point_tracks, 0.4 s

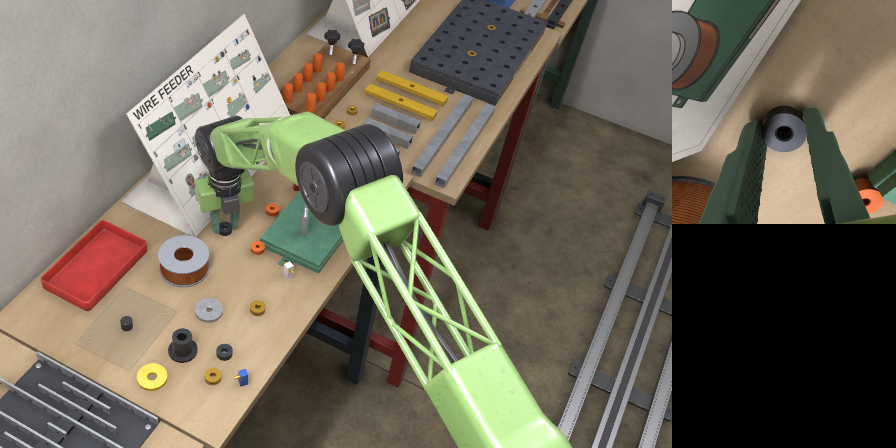R -235 11 1825, -9 69 72, 92 -22 32, 29. Base. Camera 1352, 9 -69 -72
0: (223.8, 187.3, 1.738)
1: (212.7, 230.6, 1.817)
2: (235.1, 225.4, 1.833)
base: (0.000, 0.000, 0.000)

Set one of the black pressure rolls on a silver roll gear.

0: (236.4, 169.9, 1.726)
1: (227.1, 213.6, 1.806)
2: (244.6, 209.7, 1.819)
